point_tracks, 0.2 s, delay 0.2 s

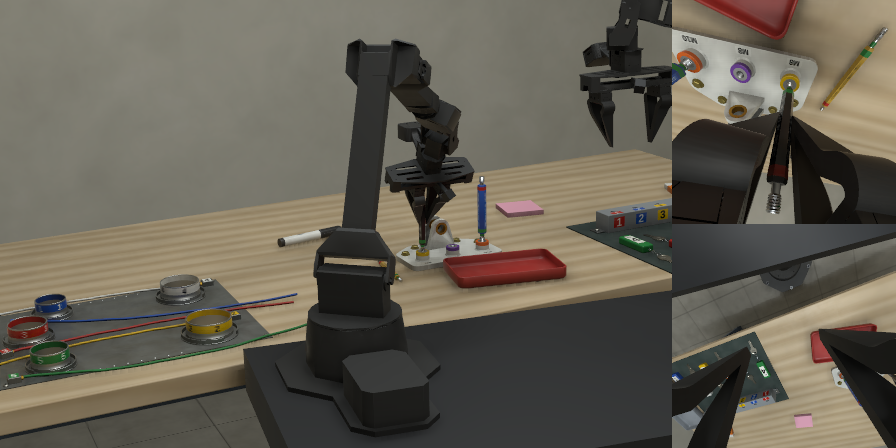R 457 -136 1745, 6 96 26, -96 13 -25, 66. L 150 -13 1959, -10 76 64, -94 13 -30, 12. Camera 638, -4 -96 -28
0: (629.0, 58.4, 1.715)
1: (653.0, 132.6, 1.756)
2: (603.7, 138.6, 1.735)
10: (431.5, 160.7, 1.882)
11: (412.6, 216.5, 1.955)
12: (429.3, 214.1, 1.964)

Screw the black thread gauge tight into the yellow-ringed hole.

10: (413.7, 161.8, 1.881)
11: (413.1, 215.0, 1.963)
12: (428.7, 215.6, 1.956)
